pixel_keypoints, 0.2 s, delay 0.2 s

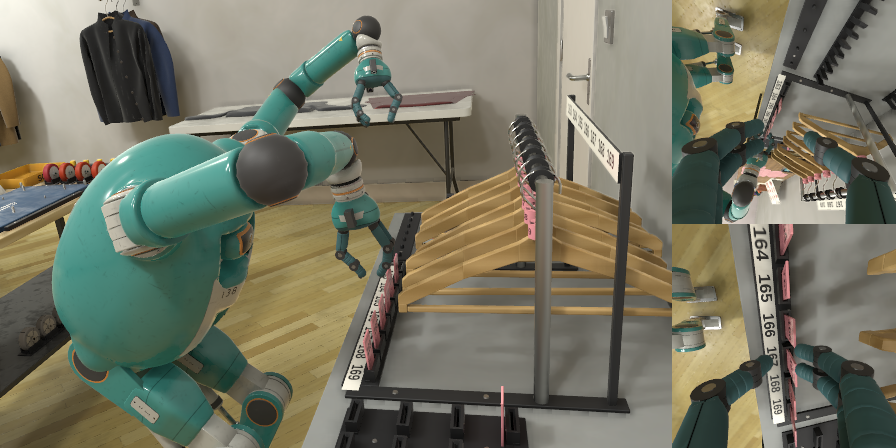R 66 84 1124, 28 92 29, 93 -18 -31, 22, tips 0 -20 146, 12 19 147, -12 19 147. L 102 -255 1419, 11 97 -23, 99 -11 2, 42, tips 0 30 145, 12 -29 147, -12 -29 146. Base. Camera 547, -10 -94 -33

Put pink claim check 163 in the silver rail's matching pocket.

R507505410511602415537597412t500500500i500500500m500500500 L535273500552338500529342500t500500500i500501500m500500500 B500500500
